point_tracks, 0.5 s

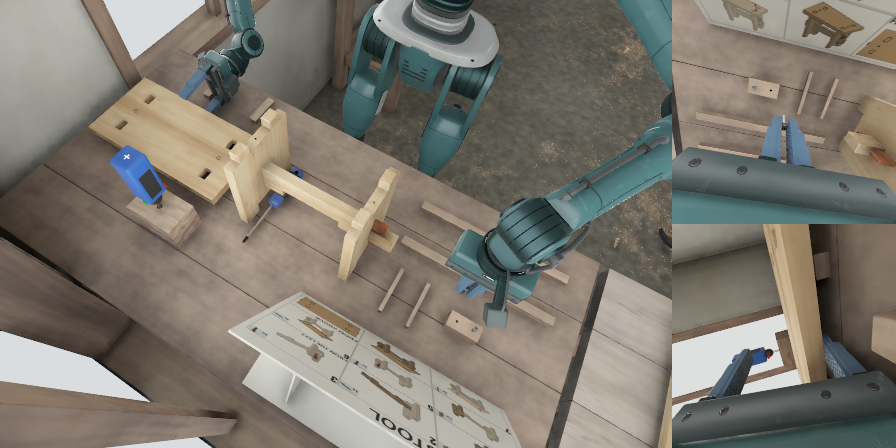R -323 -265 891, -53 80 -28, 2 34 94, 86. L 212 103 635, -6 46 89, -86 -48 19, 8. Base. Camera 750, 6 -45 -89
0: (224.6, 69.5, 0.925)
1: (183.5, 90.9, 0.841)
2: (200.7, 120.1, 0.941)
10: (498.1, 258.7, 0.529)
11: (458.5, 282.2, 0.638)
12: (474.4, 291.0, 0.633)
base: (0.000, 0.000, 0.000)

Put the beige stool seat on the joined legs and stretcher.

0: (223.4, 66.5, 0.915)
1: (188.8, 100.7, 0.871)
2: (195.9, 110.6, 0.908)
10: (501.2, 183.0, 0.447)
11: (457.0, 225.3, 0.556)
12: (470.1, 232.3, 0.552)
